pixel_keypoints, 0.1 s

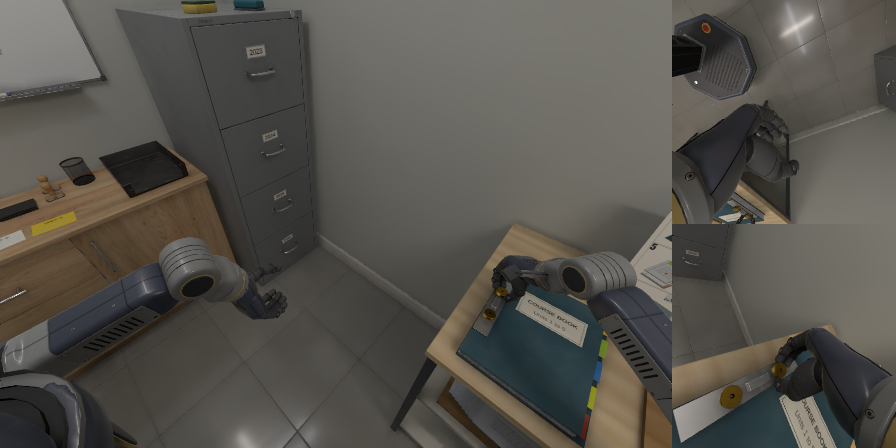R 401 159 646, 1 75 67, 8 -66 74, 21, tips 11 28 124, 25 63 125, 7 66 125, -10 43 56, -22 42 51. L -136 128 598, 49 -18 85, 17 -94 -30, 47, tips 15 -16 124, 21 -78 125, 4 -78 125, -13 -78 122, -28 -80 109. Base. Camera 595, 0 -75 -66

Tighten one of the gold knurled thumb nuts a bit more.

R688548500669611496661585504t500498499i500501499m500502500r500500500l500500500 L394620500440567502437602498t500500500i500500500m500500500r500500500l500500500 B500500500
